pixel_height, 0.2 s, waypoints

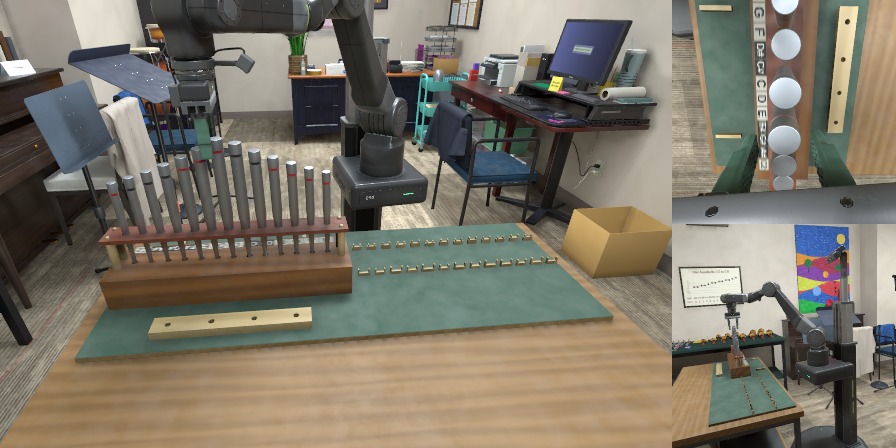R -238 217 688, 0 100 0, 20 0 -98, 47. Base. Camera 541, 0 48 88, 100 0 0

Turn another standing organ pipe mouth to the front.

R204148322499518500500 B500500500
